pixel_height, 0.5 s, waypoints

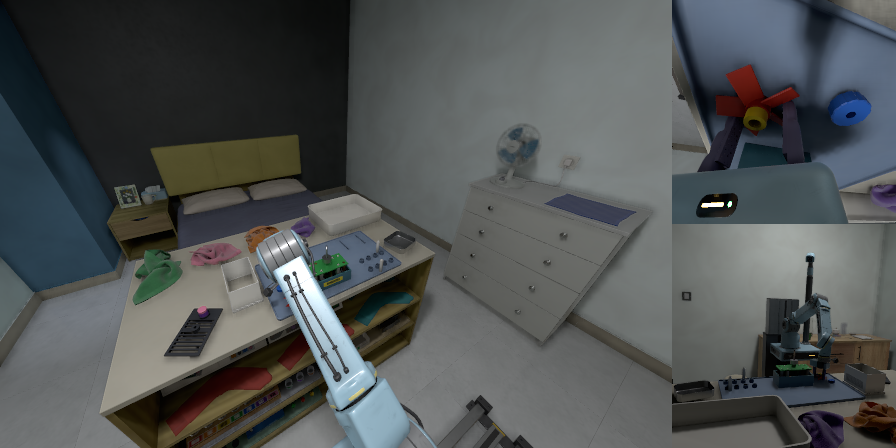R -182 709 652, 1 100 0, -86 1 50, 47. Base. Camera 728, 0 50 86, 100 0 0

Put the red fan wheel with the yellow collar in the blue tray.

R290294017500500500512 B500500500
